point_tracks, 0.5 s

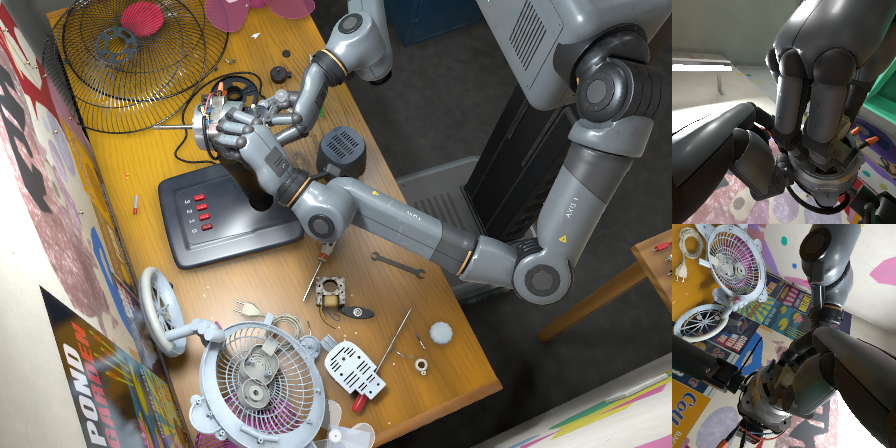R -132 -168 1119, -96 20 18, 12 92 -36, 29, tips 16 24 123, 26 70 125, 6 70 126, -14 43 57. L -187 -145 1073, -86 -25 44, 16 68 71, 0, tips 18 -36 106, 24 -53 109, 6 -44 70, -13 -40 62. Base. Camera 1384, 4 -38 -93
0: (325.1, 106.7, 1.097)
1: (255.5, 110.3, 1.128)
2: (257.7, 135.8, 1.110)
3: (0.016, 0.024, 0.123)
4: (0.026, 0.070, 0.125)
5: (0.006, 0.070, 0.126)
6: (-0.014, 0.043, 0.057)
10: (280.3, 147.8, 1.020)
11: (220.6, 137.8, 1.080)
12: (217.0, 128.1, 1.066)
13: (0.018, -0.036, 0.106)
14: (0.024, -0.053, 0.109)
15: (0.006, -0.044, 0.070)
16: (-0.013, -0.040, 0.062)
base: (0.000, 0.000, 0.000)

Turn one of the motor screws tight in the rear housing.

0: (326.1, 105.8, 1.097)
1: (256.7, 113.3, 1.125)
2: (258.3, 131.1, 1.112)
3: (0.026, 0.080, 0.089)
4: (0.023, 0.037, 0.112)
5: (0.006, 0.037, 0.109)
6: (-0.013, 0.043, 0.057)
10: (277.9, 131.8, 1.012)
11: (218.9, 136.2, 1.078)
12: (216.6, 124.1, 1.070)
13: (0.021, -0.058, 0.094)
14: (0.023, -0.034, 0.093)
15: (0.006, -0.044, 0.065)
16: (-0.013, -0.041, 0.058)
